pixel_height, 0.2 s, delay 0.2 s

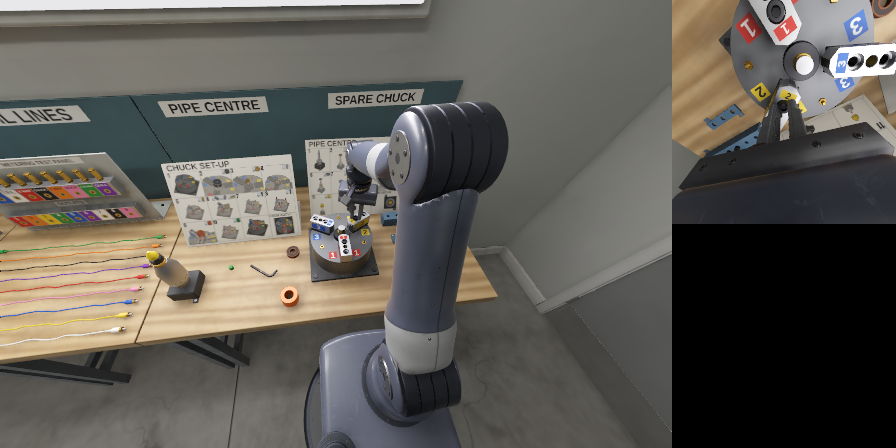R 66 545 493, 0 100 -1, -98 0 18, 14. Base. Head -5 50. Camera 699, 0 77 64, 100 0 0

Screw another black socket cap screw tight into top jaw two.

R355215153500611500487 B500500500
